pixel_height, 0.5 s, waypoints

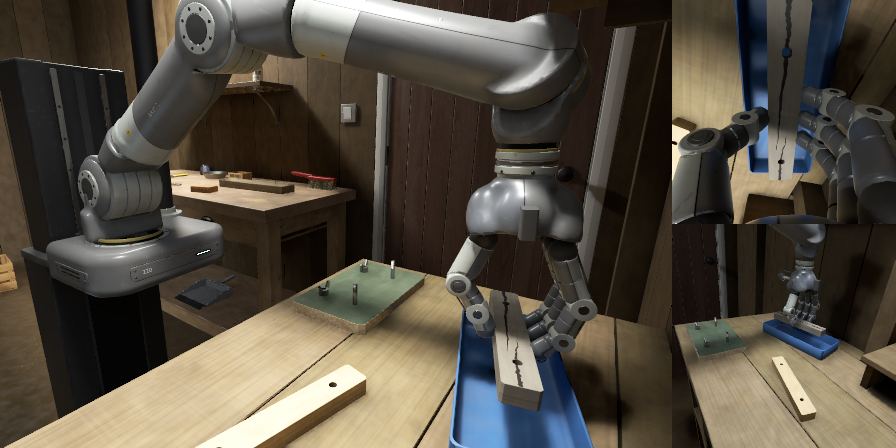R 208 222 391, 4 100 -1, 94 -4 -34, 30, tips 0 -28 175, 30 25 178, 0 26 178, -30 26 178. Camera 310, 0 25 97, 100 -1 0

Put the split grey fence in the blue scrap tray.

R512335073500500500485t500519494i500491497m500490497r500490497
